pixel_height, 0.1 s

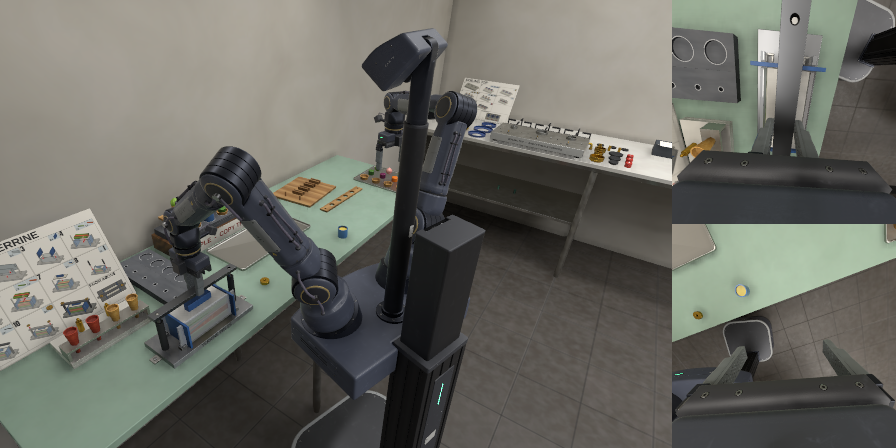R 219 573 1444, 0 100 0, 76 0 65, 110. L -368 744 901, 0 100 1, 82 0 -57, 28. Base. Camera 888, 2 50 86, 100 -3 0

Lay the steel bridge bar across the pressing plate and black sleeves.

R389162315 L195289137500500501472
